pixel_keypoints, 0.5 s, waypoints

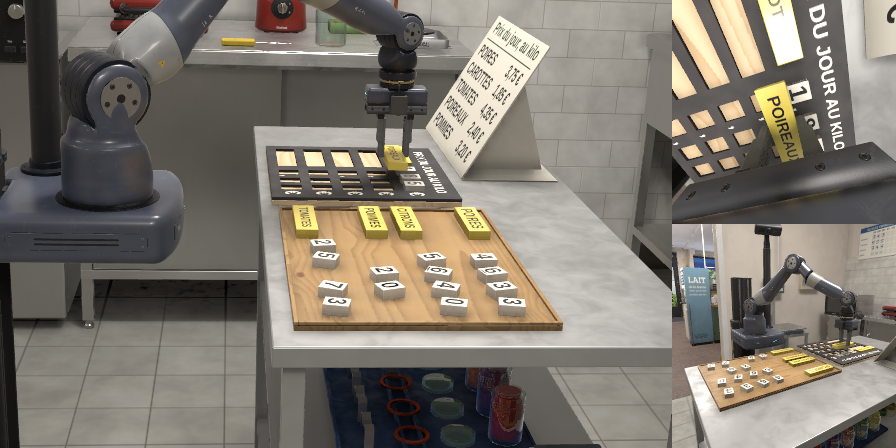R 107 -138 2099, -4 95 31, 100 1 9, 35. Base. Camera 594, 4 -95 -31

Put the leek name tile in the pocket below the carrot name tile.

R540281553525369552548370552 B500500500
